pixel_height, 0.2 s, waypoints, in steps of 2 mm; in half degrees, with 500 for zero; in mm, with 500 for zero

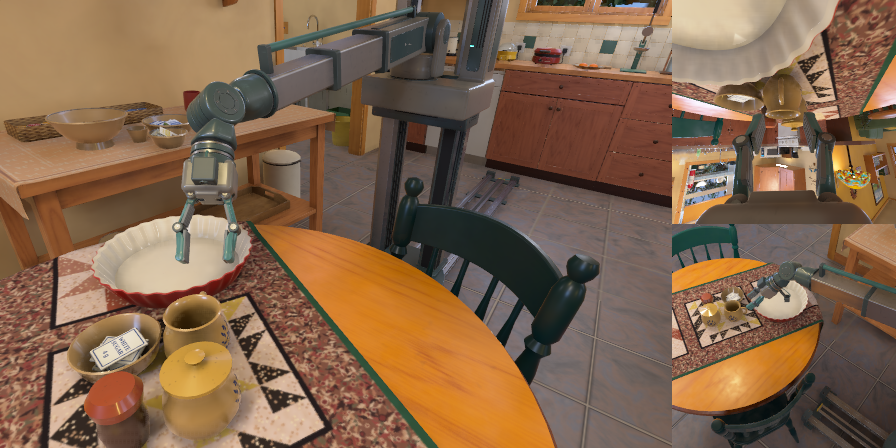R -170 295 455, 6 71 -70, 100 0 8, 50. Camera 1155, 2 47 88, 100 -4 0

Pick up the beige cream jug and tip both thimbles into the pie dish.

R203275415500500501488
